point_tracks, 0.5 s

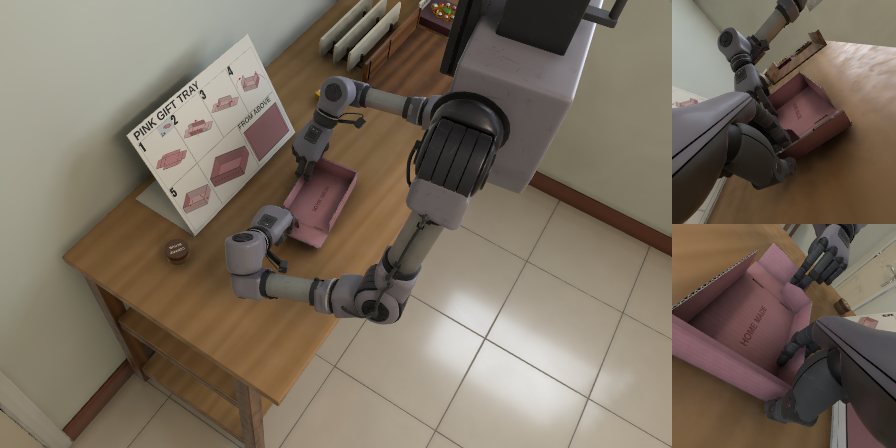R -66 -144 1637, -16 51 85, -50 70 -52, 41, tips 14 16 124, 23 74 124, 5 71 124, -12 43 56, -28 41 51. L -123 23 1502, 7 26 96, -40 89 -22, 4, tips 15 -38 123, 21 -56 124, 5 -58 124, -11 -40 65, -27 -38 59. Base. Camera 1292, 7 -56 -82
0: (316.2, 139.9, 1.536)
1: (315.8, 160.7, 1.653)
2: (303.8, 175.9, 1.622)
3: (0.014, 0.016, 0.124)
4: (0.023, 0.074, 0.124)
5: (0.005, 0.071, 0.124)
6: (-0.012, 0.043, 0.056)
7: (-0.028, 0.041, 0.051)
10: (276.0, 219.0, 1.387)
11: (281.8, 236.9, 1.500)
12: (286.0, 227.9, 1.505)
13: (0.015, -0.038, 0.123)
14: (0.021, -0.056, 0.124)
15: (0.005, -0.058, 0.124)
16: (-0.011, -0.040, 0.065)
17: (-0.027, -0.038, 0.059)
base: (0.000, 0.000, 0.000)

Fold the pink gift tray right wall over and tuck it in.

0: (316.1, 143.9, 1.544)
1: (314.8, 164.9, 1.659)
2: (305.7, 176.7, 1.636)
3: (0.016, 0.030, 0.122)
4: (0.023, 0.070, 0.124)
5: (0.005, 0.070, 0.124)
10: (275.9, 219.2, 1.386)
11: (282.1, 236.4, 1.500)
12: (285.6, 228.9, 1.504)
13: (0.019, -0.068, 0.108)
14: (0.020, -0.040, 0.117)
15: (0.005, -0.043, 0.117)
16: (-0.011, -0.040, 0.059)
17: (-0.027, -0.038, 0.055)
